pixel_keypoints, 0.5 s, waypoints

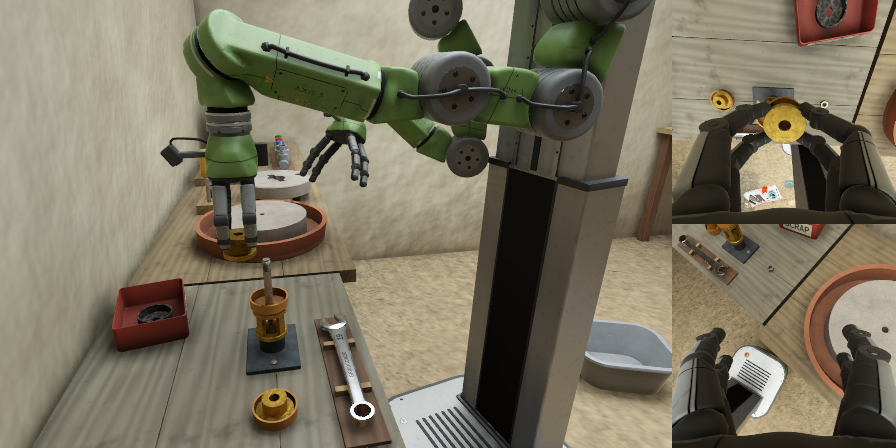R -7 -109 962, -28 94 -17, -78 -13 61, 126, tips 18 -74 147, 18 74 147, -18 74 147, -18 -74 147. L -144 16 626, 0 94 35, -19 -35 92, 29, tips 19 23 145, 18 -22 145, -18 -21 145, -18 22 146. Base. Camera 425, -1 -93 -36

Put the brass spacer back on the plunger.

R511356500522430500472424500 L421380453427500447428513467t499485494i500524490m500522491r500474489 B500500500
